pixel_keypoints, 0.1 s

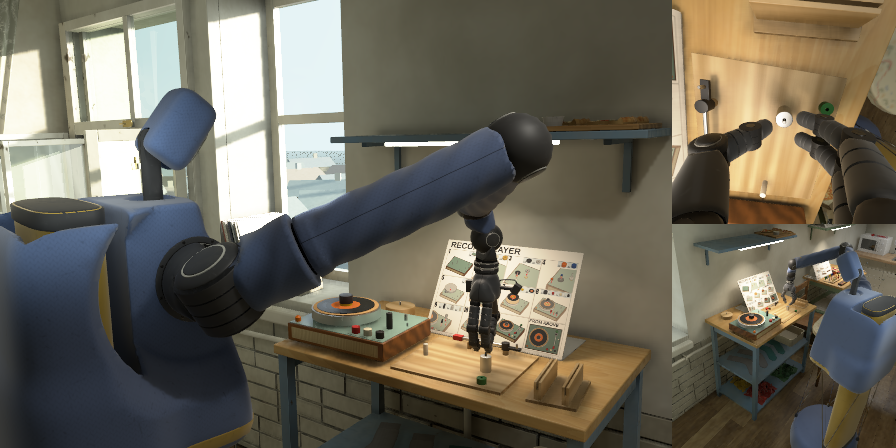R 376 293 1530, 3 99 15, -52 15 -84, 30, tips 0 -27 176, 15 25 178, -15 25 178. Base. Camera 623, -3 -99 -15

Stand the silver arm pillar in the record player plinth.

R648615502651679504643690500t500500500 B500500500
